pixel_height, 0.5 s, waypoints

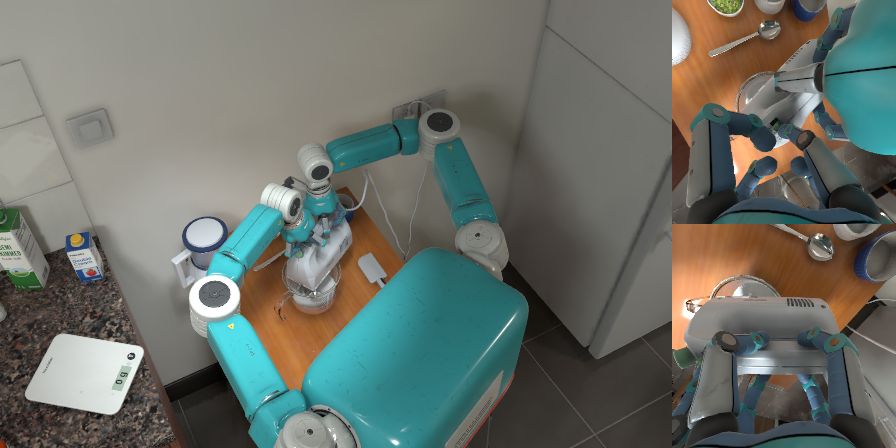R -72 1328 1156, 5 100 0, 98 -5 21, 44, tips 0 -30 122, 28 0 122, 0 27 122, -28 0 122. L -113 1306 1093, 18 94 30, 50 -35 79, 6, tips 0 0 123, 19 0 91, 0 -19 91, -19 0 91. Base. Camera 1561, -2 75 66, 100 3 0

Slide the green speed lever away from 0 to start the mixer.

R323224235501499500485t501527487i460505473m505460473r538505475 L300237254500500500502t500502501i500500500m500500500r500500500 B500500500
